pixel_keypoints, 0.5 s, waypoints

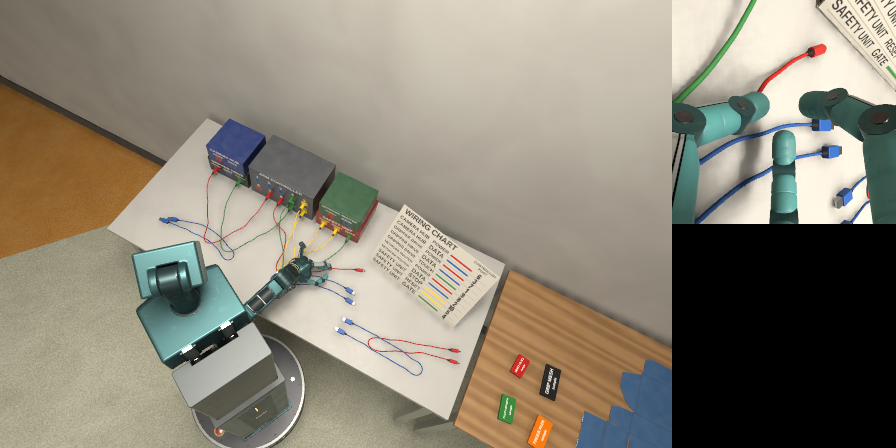R -42 182 1712, 76 11 64, 51 51 -69, 26, tips 0 -21 153, 18 11 153, -18 11 153. Base. Camera 2449, 8 -46 -88

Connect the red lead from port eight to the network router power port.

R472561495494559494499566498t500500500i500500500m500500500 B500500500
